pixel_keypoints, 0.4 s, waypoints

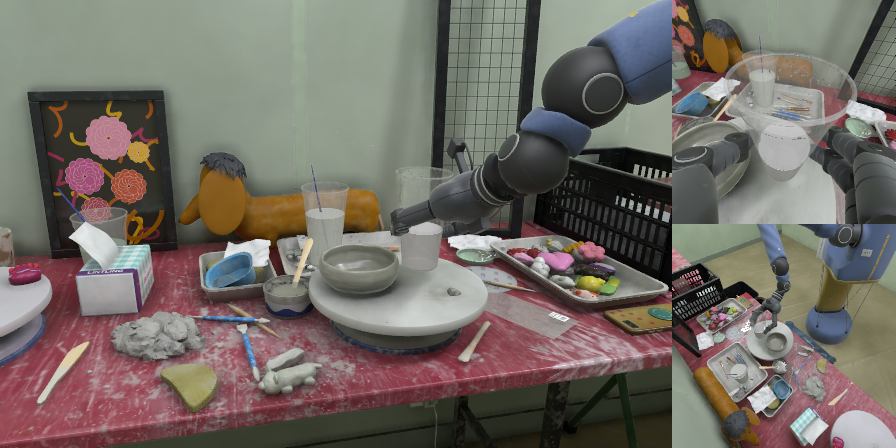R 142 2 830, -33 28 90, 92 -11 37, 64, tips 0 -44 176, 15 42 178, -15 42 178. Camera 409, 0 -95 -31

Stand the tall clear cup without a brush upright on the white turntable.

R626477504567513507604506500t500509498i500492499m500492499
